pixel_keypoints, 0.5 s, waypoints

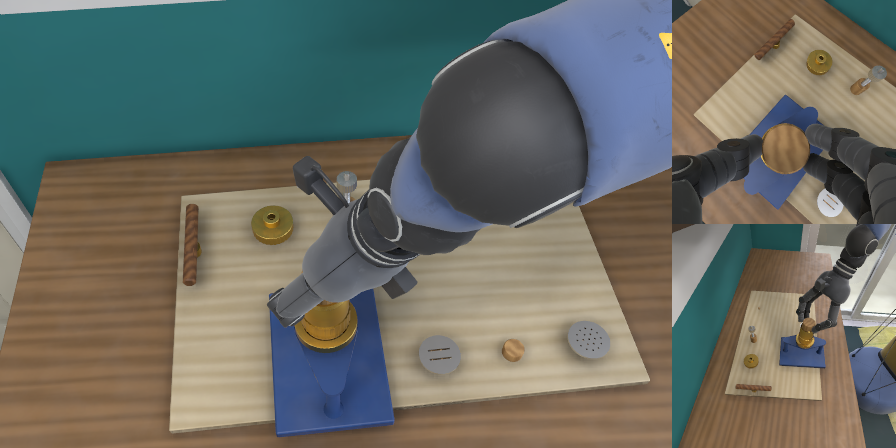R -12 54 649, -27 28 92, 73 -56 38, 36, tips 0 -30 177, 15 29 178, -15 29 178. Camera 1551, -1 -59 -81

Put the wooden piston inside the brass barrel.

R524535502462608498513549505t500494500i500505500m500506500
